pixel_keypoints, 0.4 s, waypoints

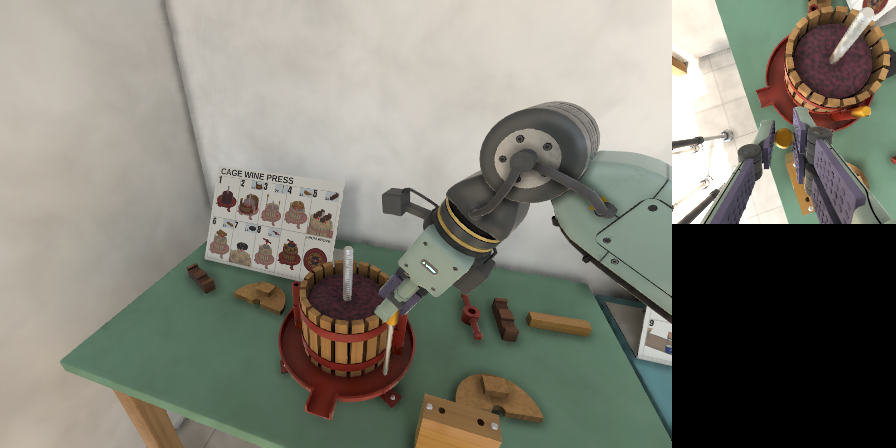R 74 102 412, -34 65 68, 61 -40 68, 17. Base. Camera 615, 0 -86 -51

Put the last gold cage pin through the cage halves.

R511415669472520624478510598
